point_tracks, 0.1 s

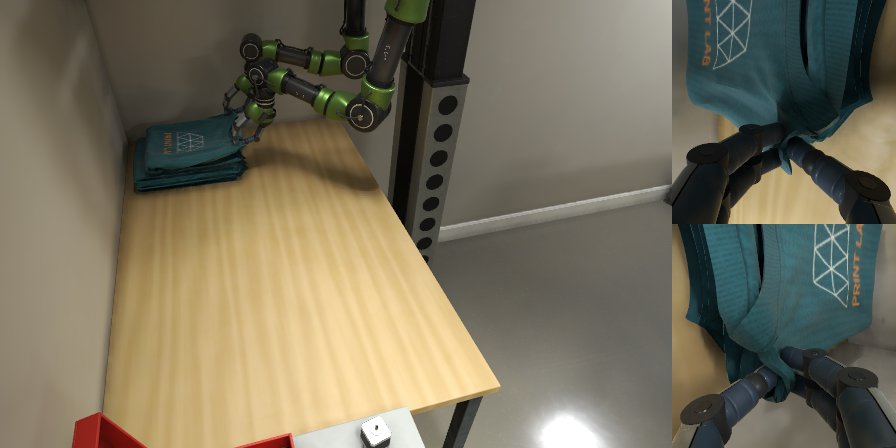R -374 -398 1669, -65 68 32, -70 -39 -60, 0, tips 0 -8 146, 12 5 147, -12 6 148. L -309 -266 1513, -65 69 33, 71 39 59, 0, tips 0 9 146, 12 -7 147, -12 -7 148. Base. Camera 1716, 1 -77 -64
0: (249.1, 83.3, 1.631)
1: (231.2, 111.3, 1.675)
2: (226.4, 108.3, 1.663)
3: (0.000, -0.008, 0.146)
4: (0.012, 0.005, 0.147)
5: (-0.012, 0.006, 0.148)
10: (260.6, 111.0, 1.474)
11: (240.7, 141.2, 1.519)
12: (235.5, 138.2, 1.507)
13: (0.000, 0.009, 0.146)
14: (0.012, -0.007, 0.147)
15: (-0.012, -0.007, 0.148)
base: (0.000, 0.000, 0.000)

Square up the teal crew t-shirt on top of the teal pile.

0: (251.4, 83.5, 1.633)
1: (233.2, 111.4, 1.677)
2: (228.4, 108.3, 1.665)
3: (0.000, 0.028, 0.121)
4: (0.012, -0.022, 0.131)
5: (-0.012, -0.024, 0.130)
10: (263.4, 111.2, 1.476)
11: (243.2, 141.2, 1.521)
12: (238.0, 138.1, 1.509)
13: (0.000, -0.026, 0.122)
14: (0.012, 0.021, 0.131)
15: (-0.012, 0.023, 0.130)
